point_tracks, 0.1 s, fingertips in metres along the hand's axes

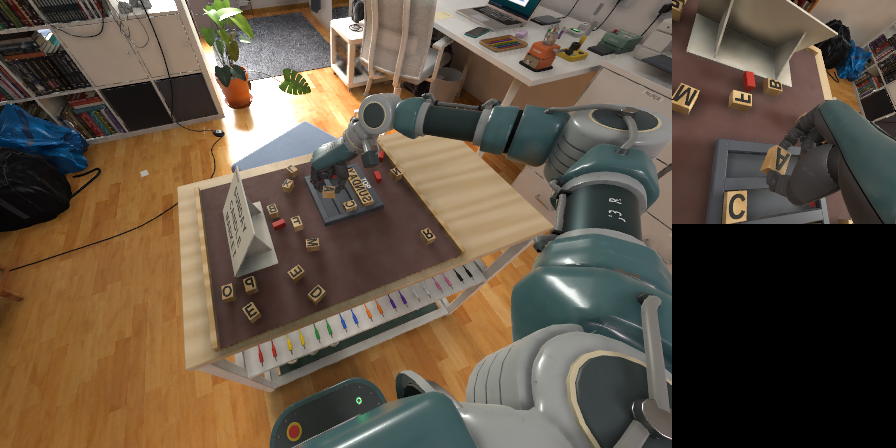R -17 -88 649, 1 59 81, -100 -6 5, 13, tips 15 27 124, 15 67 125, 7 44 65, -10 41 58, -22 41 53. Base. Camera 550, 0 -58 -81
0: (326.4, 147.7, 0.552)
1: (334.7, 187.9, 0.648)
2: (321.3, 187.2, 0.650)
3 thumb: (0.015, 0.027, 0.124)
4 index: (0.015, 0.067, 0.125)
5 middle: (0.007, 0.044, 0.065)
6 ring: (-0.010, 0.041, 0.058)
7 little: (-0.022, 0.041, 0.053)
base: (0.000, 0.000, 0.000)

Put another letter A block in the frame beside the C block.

0: (341.1, 148.3, 0.558)
1: (344.0, 187.0, 0.656)
2: (336.2, 188.3, 0.654)
3 thumb: (0.016, 0.041, 0.121)
4 index: (0.017, 0.053, 0.121)
5 middle: (0.007, 0.044, 0.063)
6 ring: (-0.010, 0.041, 0.057)
7 little: (-0.022, 0.042, 0.051)
